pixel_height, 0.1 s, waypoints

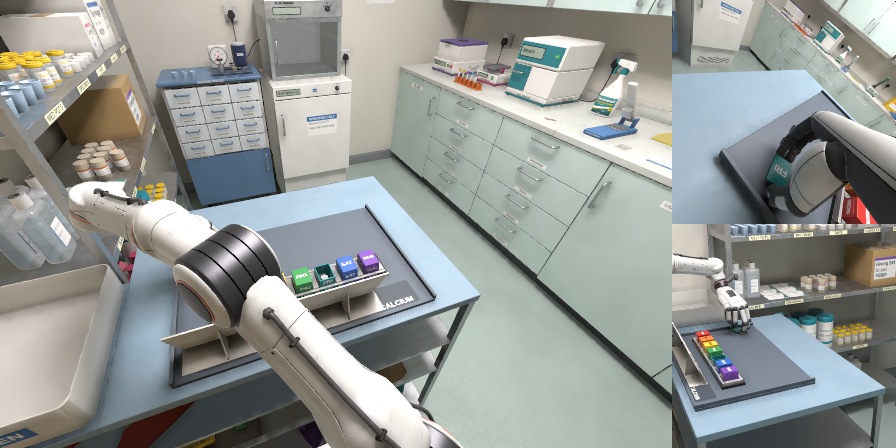R -379 601 571, 0 100 0, 77 0 64, 51, tips 21 29 176, 34 101 178, 8 101 178, -14 57 93, -30 56 84. Base. Camera 632, 0 64 77, 100 0 0

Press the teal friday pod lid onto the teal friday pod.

R199259031500499500482t500514498i500496499m500494498r500500496l500500496 B500500500
